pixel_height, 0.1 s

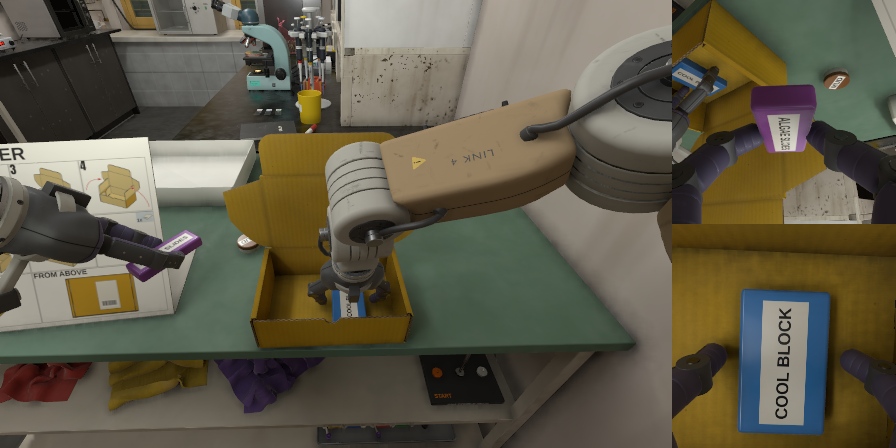R 23 442 347, -1 94 34, 100 0 4, 75, tips 0 -46 146, 0 45 146. L -214 261 279, 35 76 55, -84 0 54, 26, tips 0 22 145, 0 -20 146. Base. Head -3 38. Camera 463, 0 62 78, 100 0 0

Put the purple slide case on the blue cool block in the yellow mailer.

R348293035500500500501i500500500 L161249202500500500485t500484494i500522491 B500500500 E501500
